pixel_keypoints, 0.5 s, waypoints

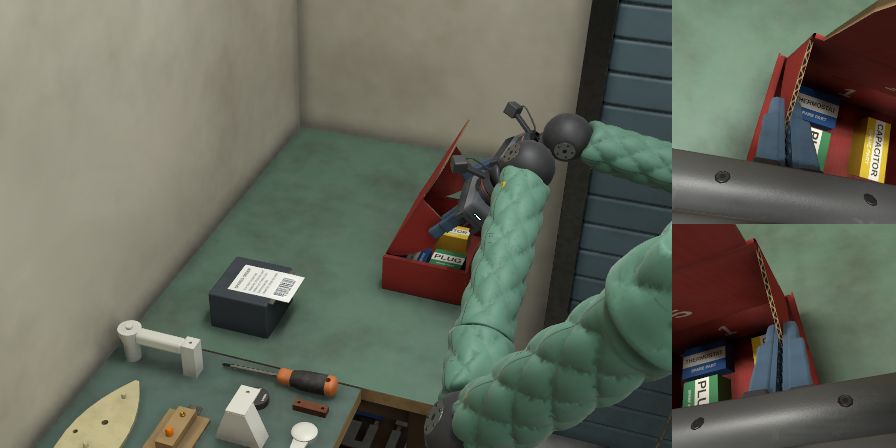R 258 -97 1883, -76 29 58, 42 -47 78, 2. L 180 9 1726, -66 50 57, 26 -56 79, 2. Camera 1902, 0 -84 -55

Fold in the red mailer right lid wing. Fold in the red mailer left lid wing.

R701453522639456512642450510 L672517515610533506608541509
